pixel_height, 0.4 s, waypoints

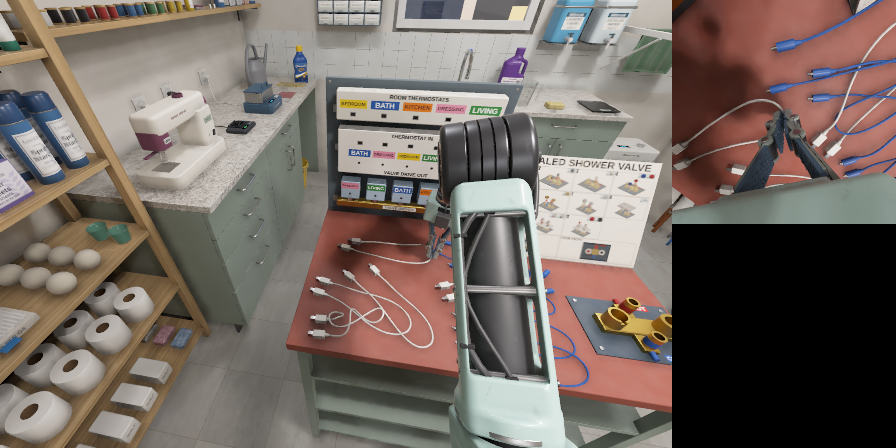R 282 588 579, 1 100 0, 90 -1 -44, 3. Base. Camera 636, 0 64 77, 100 0 0

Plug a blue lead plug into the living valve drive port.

R451261072500523500497 B500500500
